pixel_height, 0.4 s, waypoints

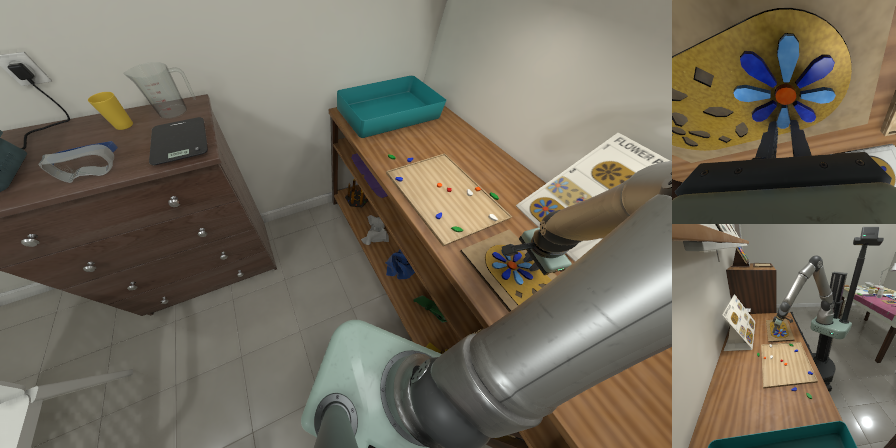R 574 608 277, 37 93 4, -13 0 99, 18. Base. Camera 640, 0 82 57, 100 0 0

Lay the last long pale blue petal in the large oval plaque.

R530263032500500500515 B500500500
